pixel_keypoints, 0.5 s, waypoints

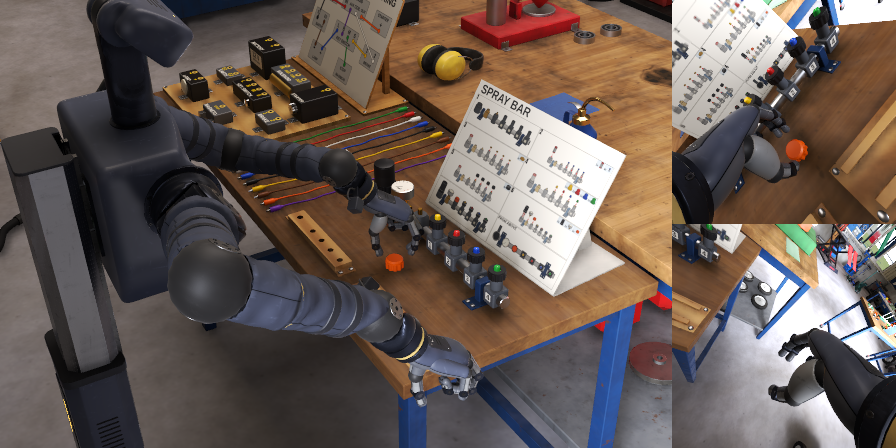R 162 260 1419, 5 83 56, 96 -20 21, 48, tips 15 15 125, 24 78 125, 6 78 126, -10 40 66, -21 39 59. L 120 50 1885, 5 83 55, -99 11 -7, 48, tips 15 -16 124, 24 -78 125, 6 -78 125, -10 -41 66, -21 -39 60. Base. Camera 1985, -5 -83 -55

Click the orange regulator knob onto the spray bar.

R605662500584758500623743500t500500500i500499500r500500500l500500500 L556479508540555508575550508t500500500i500500500m500500500r500500499l499500499
